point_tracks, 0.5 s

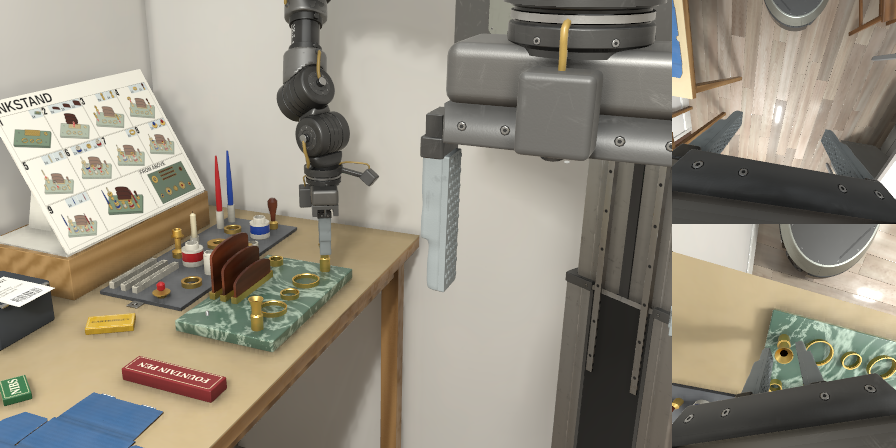R -20 37 1428, 1 94 34, 5 34 -94, 33. L 112 31 392, 1 94 34, 89 15 -43, 110. Base. Camera 1398, -1 -94 -34
0: (322.7, 181.0, 1.387)
1: (323.4, 237.9, 1.453)
2: (324.6, 248.3, 1.403)
10: (577.6, 43.2, 0.351)
11: (693.6, 308.2, 0.365)
12: (433.4, 262.0, 0.420)
base: (0.000, 0.000, 0.000)

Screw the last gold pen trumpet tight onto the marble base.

0: (322.8, 180.7, 1.387)
1: (310.8, 241.2, 1.436)
2: (337.4, 244.4, 1.419)
10: (578.0, 43.2, 0.351)
11: (694.0, 308.1, 0.365)
12: (433.7, 261.9, 0.420)
